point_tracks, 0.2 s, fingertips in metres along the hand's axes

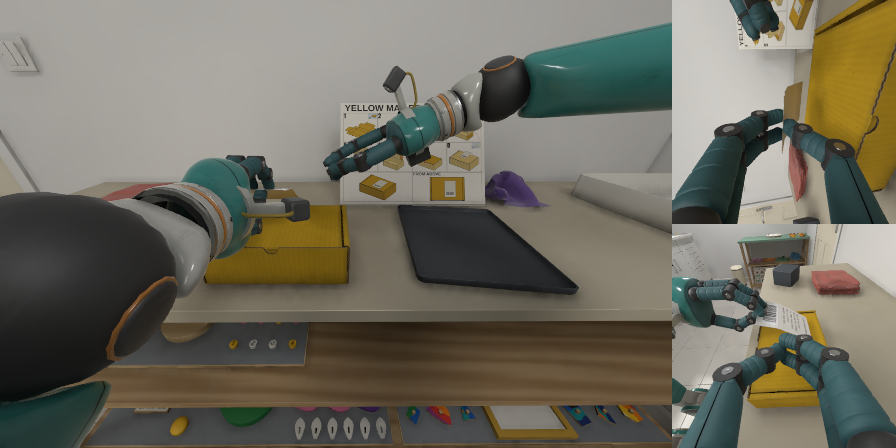R 1 -86 342, -90 38 20, 0 -47 88, 0, tips 0 -6 144, 12 3 146, -12 2 146. L -106 -46 311, 0 -30 95, -2 95 30, 0, tips 0 6 144, 12 -7 146, -12 -6 146. Base. Head 0 28. Camera 1059, 0 -88 -47
0: (412.3, 130.1, 0.318)
1: (335.8, 168.0, 0.333)
2: (335.7, 164.8, 0.351)
3 thumb: (0.000, -0.006, 0.144)
4 index: (0.012, 0.003, 0.146)
5 middle: (-0.012, 0.002, 0.146)
10: (213.6, 211.4, 0.196)
11: (259.2, 196.8, 0.314)
12: (258.0, 182.4, 0.308)
13 thumb: (0.000, 0.006, 0.144)
14 index: (0.012, -0.007, 0.146)
15 middle: (-0.012, -0.006, 0.146)
base: (0.000, 0.000, 0.000)
head: (-0.001, 0.487)

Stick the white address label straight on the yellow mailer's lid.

0: (412.3, 130.1, 0.317)
1: (335.7, 168.0, 0.333)
2: (335.7, 164.7, 0.351)
3 thumb: (0.000, -0.005, 0.144)
10: (213.3, 211.4, 0.196)
11: (259.1, 196.8, 0.313)
12: (257.9, 182.4, 0.307)
13 thumb: (0.000, -0.005, 0.138)
14 index: (0.012, 0.004, 0.142)
15 middle: (-0.012, 0.005, 0.140)
base: (0.006, -0.016, 0.000)
